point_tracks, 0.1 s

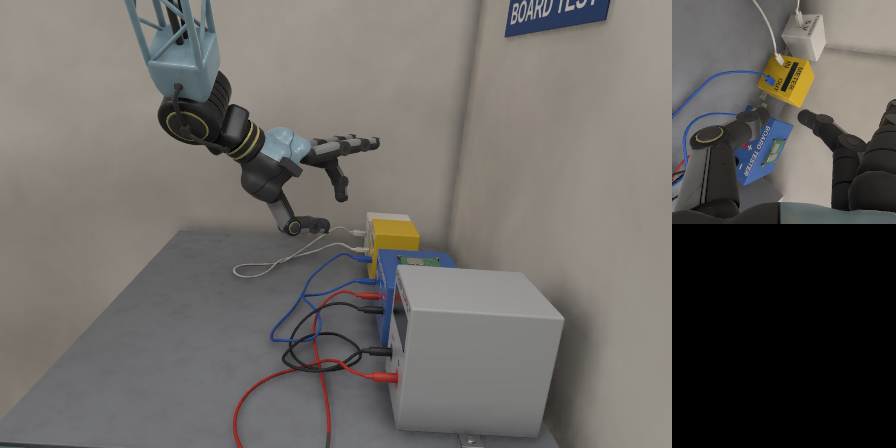R -12 -27 852, 63 48 61, 50 -85 15, 36, tips 0 -30 176, 30 125 157, 0 29 178, -30 125 157. Camera 378, 7 -95 -29
0: (277.2, 167.3, 0.778)
1: (319.0, 220.9, 0.848)
2: (335.9, 192.4, 0.856)
3: (0.000, -0.030, 0.176)
4: (0.030, 0.125, 0.157)
5: (0.000, 0.029, 0.178)
6: (-0.030, 0.125, 0.157)

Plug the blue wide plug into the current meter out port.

0: (272.0, 152.7, 0.766)
1: (311.8, 213.5, 0.831)
2: (329.0, 182.1, 0.849)
3: (0.000, -0.034, 0.176)
5: (0.000, 0.032, 0.178)
6: (-0.030, 0.124, 0.157)
